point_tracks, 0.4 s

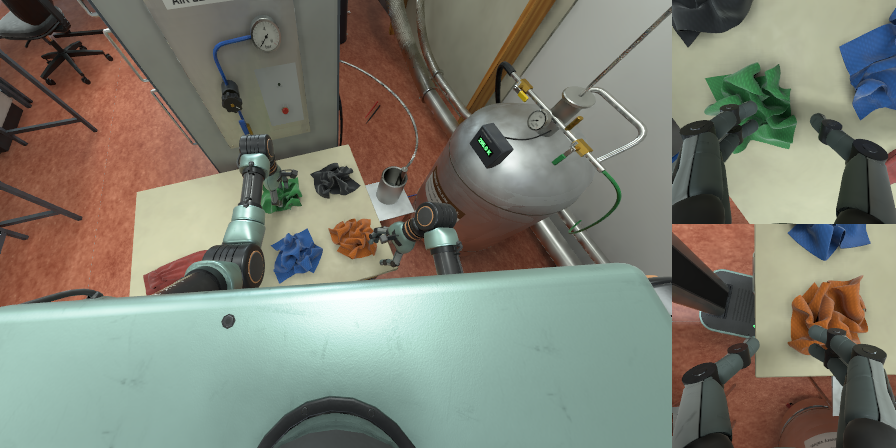R 137 85 732, -42 43 80, -32 -89 32, 55, tips 0 -36 145, 12 35 147, -12 36 147. L -194 -106 819, 5 39 92, -4 92 -39, 58, tips 0 38 145, 12 -37 147, -12 -37 147. Base. Head -4 66. Camera 1595, 0 -41 -91
0: (402.9, 235.0, 0.636)
1: (382.6, 260.9, 0.720)
2: (373.7, 239.1, 0.743)
3: (0.000, -0.036, 0.145)
4: (0.012, 0.035, 0.147)
5: (-0.012, 0.036, 0.147)
10: (269.9, 173.2, 0.709)
11: (278.9, 202.9, 0.804)
12: (281.8, 183.7, 0.834)
13: (0.000, 0.038, 0.145)
14: (0.012, -0.037, 0.147)
15: (-0.012, -0.037, 0.147)
base: (0.000, 0.000, 0.000)
head: (-0.069, 1.151)

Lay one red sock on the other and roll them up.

0: (402.8, 234.9, 0.636)
1: (382.6, 260.9, 0.720)
2: (373.7, 239.0, 0.744)
4: (0.012, 0.036, 0.147)
5: (-0.012, 0.035, 0.147)
10: (265.1, 176.5, 0.701)
11: (274.3, 203.4, 0.800)
12: (277.8, 189.3, 0.822)
13: (0.000, 0.026, 0.145)
14: (0.012, -0.025, 0.147)
15: (-0.012, -0.025, 0.147)
